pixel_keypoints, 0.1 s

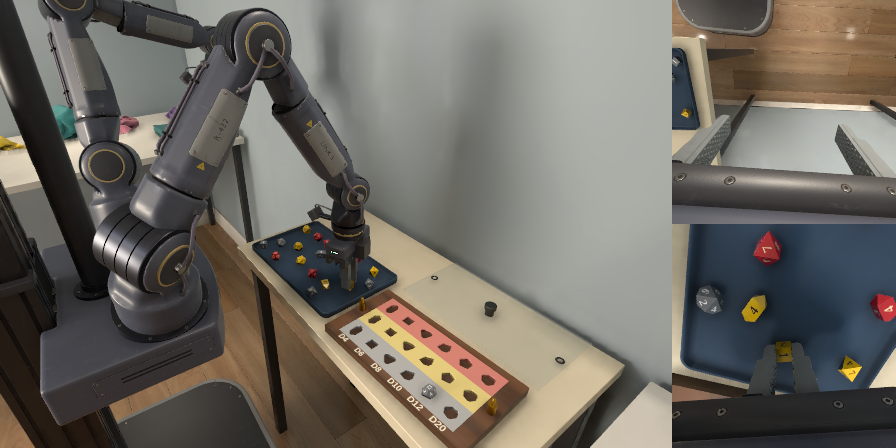R 29 125 908, 3 87 49, 52 -43 74, 15. L -306 -270 1146, 2 87 49, -53 -41 74, 110. Base. Camera 1363, -2 -87 -49

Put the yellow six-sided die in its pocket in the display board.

R511509497510582503515575491 L384289500 B500500500
